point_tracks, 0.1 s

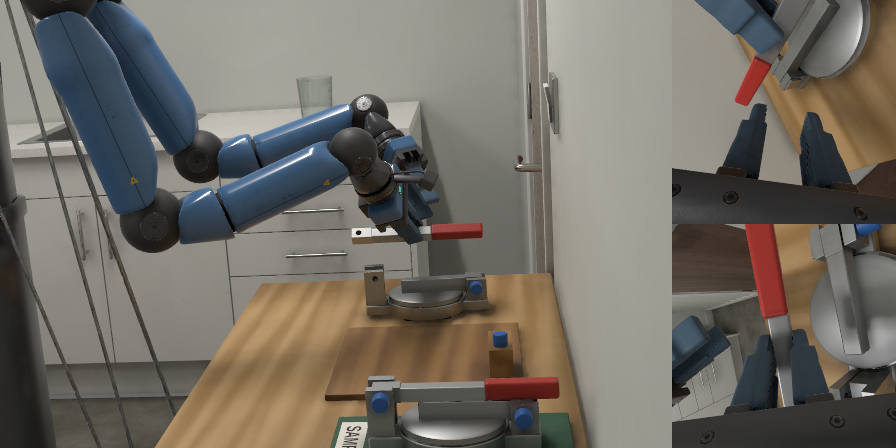R 128 10 1869, 46 54 71, -4 81 -59, 17. L 157 -33 1949, 44 75 -49, -19 61 77, 32. Base. Camera 584, -7 -97 -23
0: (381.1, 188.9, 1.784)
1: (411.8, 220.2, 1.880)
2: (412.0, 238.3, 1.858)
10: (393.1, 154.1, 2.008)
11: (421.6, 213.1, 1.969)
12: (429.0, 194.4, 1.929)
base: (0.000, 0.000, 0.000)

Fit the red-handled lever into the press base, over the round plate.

0: (380.9, 188.7, 1.784)
1: (411.8, 224.0, 1.875)
2: (411.8, 233.9, 1.863)
10: (399.9, 153.7, 1.999)
11: (426.8, 212.6, 1.955)
12: (430.2, 194.1, 1.914)
base: (0.000, 0.000, 0.001)
